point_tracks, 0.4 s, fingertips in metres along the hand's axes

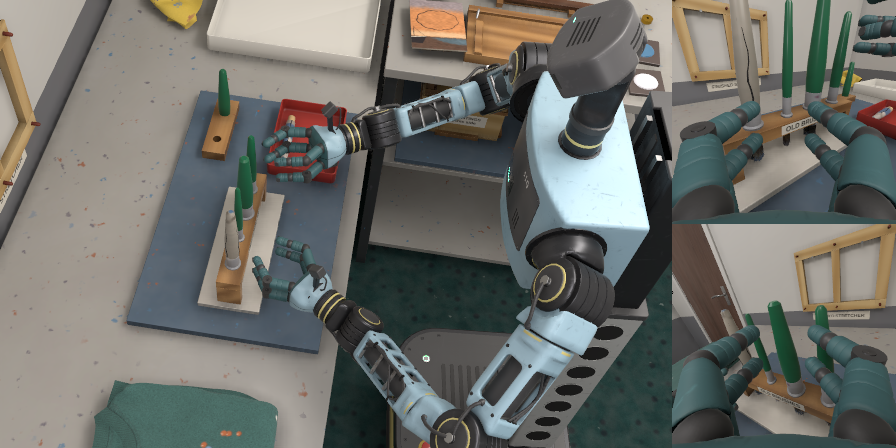R -112 -120 1606, -91 29 -29, -41 -61 67, 45, tips 19 -31 131, 19 30 131, -19 30 131, -19 -30 131. L -122 63 1598, -74 -58 33, 66 -58 48, 44, tips 19 30 131, 19 -30 131, -19 -30 131, -19 30 131. Base. Camera 1469, 7 -58 -81
0: (333.7, 141.7, 1.641)
1: (281.6, 168.6, 1.585)
2: (269.1, 149.2, 1.628)
3 thumb: (0.019, -0.031, 0.131)
4 index: (0.019, 0.030, 0.131)
5 middle: (-0.019, 0.030, 0.131)
6 ring: (-0.019, -0.030, 0.131)
10: (317.0, 295.9, 1.559)
11: (281.4, 246.5, 1.614)
12: (257.4, 267.0, 1.583)
13 thumb: (0.019, 0.030, 0.131)
14 index: (0.019, -0.030, 0.131)
15 middle: (-0.019, -0.030, 0.131)
16 ring: (-0.019, 0.030, 0.131)
base: (0.000, 0.000, 0.000)

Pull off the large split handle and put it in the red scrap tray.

0: (335.2, 204.9, 1.570)
1: (271.5, 223.4, 1.533)
2: (268.1, 197.5, 1.576)
4 index: (0.019, 0.031, 0.131)
6 ring: (-0.019, -0.031, 0.131)
10: (294.8, 337.8, 1.506)
11: (271.8, 280.9, 1.572)
12: (242.2, 297.6, 1.546)
13 thumb: (0.019, 0.030, 0.130)
